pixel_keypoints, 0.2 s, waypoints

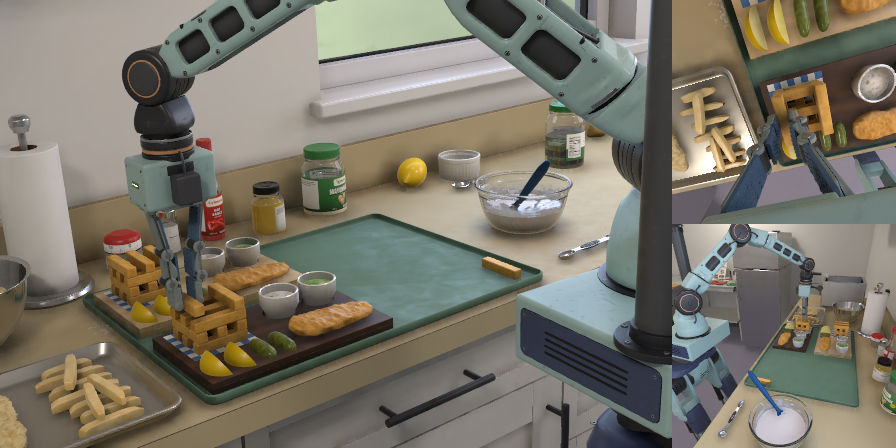R -196 86 1178, 5 95 32, 81 -23 54, 15. Base. Camera 541, -6 -95 -32

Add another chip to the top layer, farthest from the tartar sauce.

R339475503339611504360602501 B500500500
